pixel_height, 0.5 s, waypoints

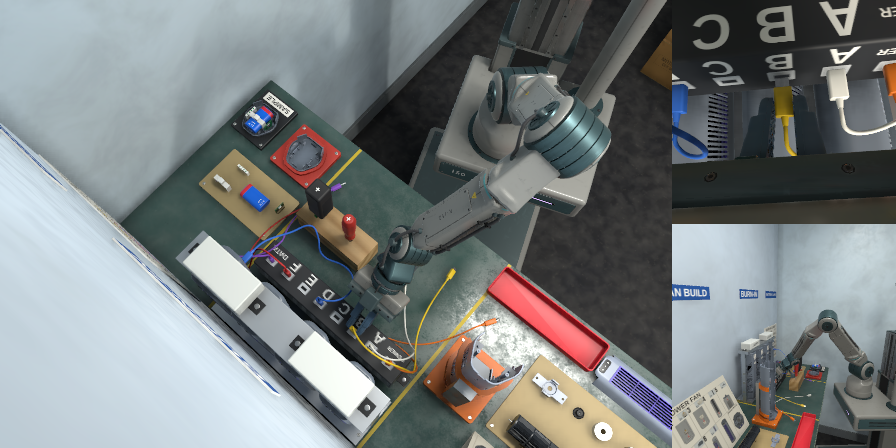R -21 1223 222, -48 69 -54, 74 -1 -67, 15. Camera 1351, -5 94 34, 100 5 0

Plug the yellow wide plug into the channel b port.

R356325118500499500485
